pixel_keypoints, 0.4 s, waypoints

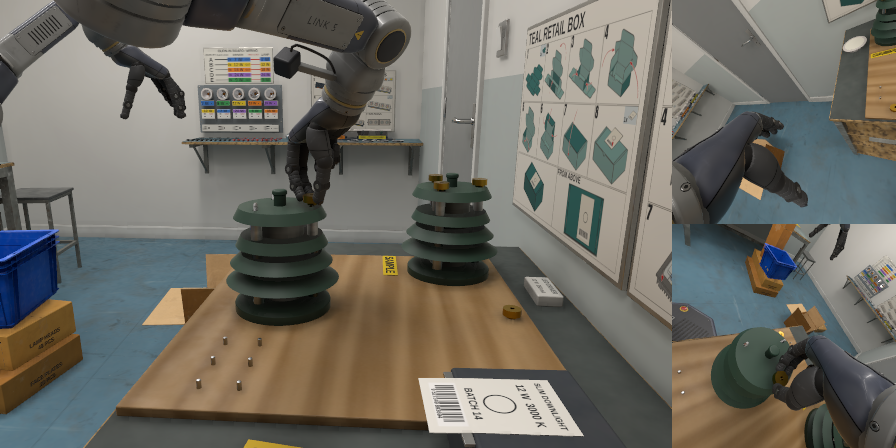R -34 -44 715, 0 97 24, -58 -19 79, 18, tips 15 32 124, 24 63 124, 6 65 125, -10 40 63, -21 40 56. L -382 -234 1056, 0 97 24, -79 15 -60, 96, tips 15 12 123, 21 -106 124, 4 -106 125, -13 -107 122, -28 -104 102. Base. Camera 321, 0 -97 -25

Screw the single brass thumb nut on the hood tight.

R473324500473455507476451495t500512497i499495499m500491497r500500496l500501497 L313244500290334500345332500 B500500500
